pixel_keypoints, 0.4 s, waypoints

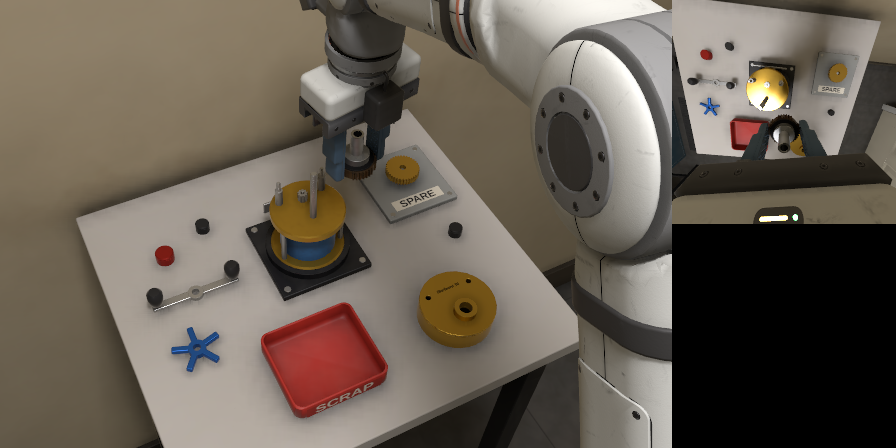R 20 -70 821, -3 64 77, 79 -45 41, 42. Camera 763, 3 -64 -77

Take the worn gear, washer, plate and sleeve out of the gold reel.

R584379599558511589585472587
